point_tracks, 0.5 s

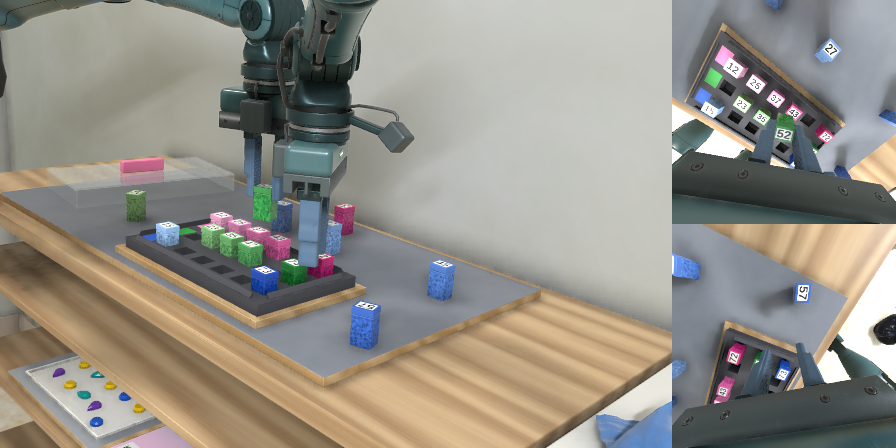R -25 26 814, -6 95 29, -17 28 -95, 34. L -87 -45 942, -6 95 30, 93 16 -33, 24. Base. Camera 358, 6 -96 -29
0: (318.0, 137.4, 0.779)
1: (316.5, 239.9, 0.839)
2: (306.7, 255.4, 0.788)
10: (268.4, 90.6, 0.906)
11: (280.9, 189.9, 0.935)
12: (249.5, 184.7, 0.949)
base: (0.000, 0.000, 0.000)

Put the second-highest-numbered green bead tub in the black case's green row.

0: (375.6, 167.9, 0.736)
1: (376.5, 274.8, 0.794)
2: (355.7, 290.9, 0.748)
10: (274.9, 131.6, 0.862)
11: (280.6, 235.3, 0.886)
12: (262.5, 228.0, 0.908)
